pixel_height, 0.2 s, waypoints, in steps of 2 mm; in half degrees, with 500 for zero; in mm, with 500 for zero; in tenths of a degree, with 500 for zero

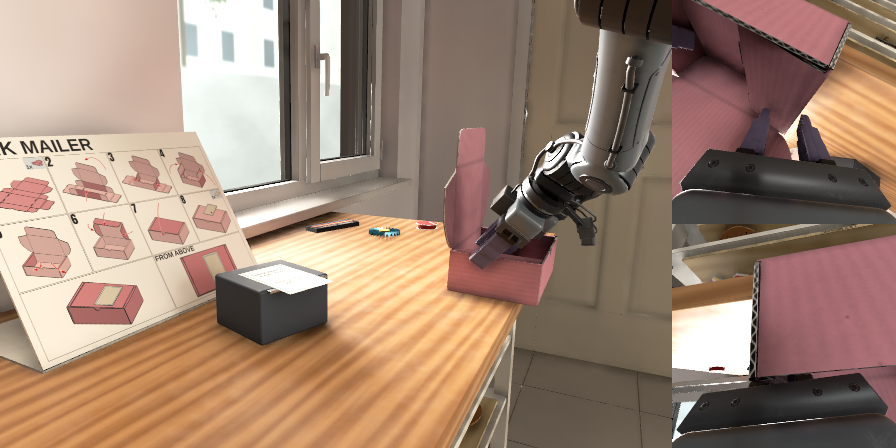R 341 263 1037, -57 75 33, -45 5 -89, 14. L 244 215 844, -43 74 52, -41 35 -84, 39. Base. Camera 1034, 0 20 98, 100 0 0

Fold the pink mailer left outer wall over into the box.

R503250385503499500496 L484261400487499509499 B500500500
